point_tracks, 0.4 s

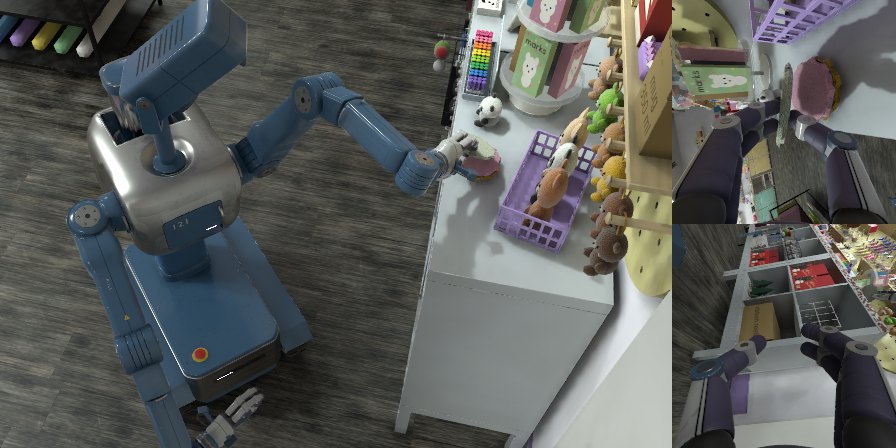R -206 451 1810, 70 -57 43, 8 -54 -84, 38, tips 0 -28 145, 12 27 146, -12 26 146. L 297 -168 1596, 57 -28 77, -29 81 51, 5, tips 0 11 146, 12 -10 147, -12 -12 146. Camera 2216, 1 -60 -80
0: (219.1, 430.9, 1.758)
1: (255.1, 401.9, 1.834)
2: (254.7, 394.5, 1.785)
3: (0.000, -0.028, 0.145)
4: (0.012, 0.027, 0.146)
5: (-0.012, 0.026, 0.146)
10: (441.6, 160.2, 1.504)
11: (463.5, 153.7, 1.603)
12: (467.7, 144.2, 1.590)
13: (0.000, 0.011, 0.146)
14: (0.012, -0.010, 0.147)
15: (-0.012, -0.012, 0.146)

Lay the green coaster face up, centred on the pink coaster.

5: (-0.012, 0.027, 0.146)
10: (453.7, 150.5, 1.495)
11: (472.1, 147.9, 1.599)
12: (475.8, 140.1, 1.590)
13: (0.000, 0.000, 0.141)
14: (0.012, 0.002, 0.142)
15: (-0.012, -0.003, 0.143)
